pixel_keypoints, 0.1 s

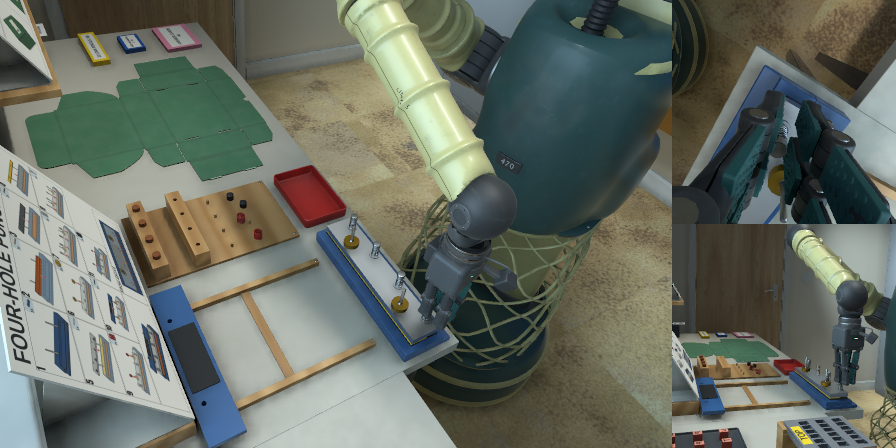R 168 140 833, -11 70 70, -70 45 -55, 12. Base. Camera 756, 11 -70 -70

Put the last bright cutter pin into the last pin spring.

R621554500608614505592637495 B500500500
